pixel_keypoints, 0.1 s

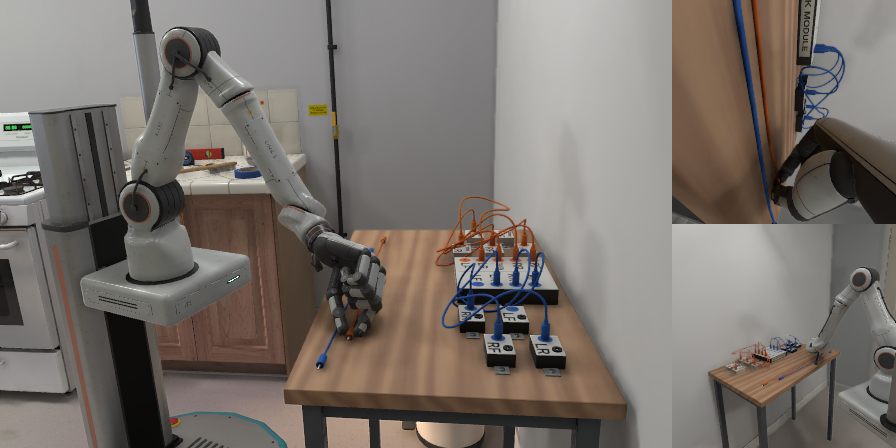R 28 187 1042, -13 77 -63, 97 -3 -24, 0, tips 20 54 176, 22 81 180, 9 62 102, -14 58 91, -30 56 82. Base. Camera 1347, -6 -96 -28

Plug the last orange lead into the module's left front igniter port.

R520572500508653501519653501t503520493i504475491m500500495r499500496l501501496 B500500500
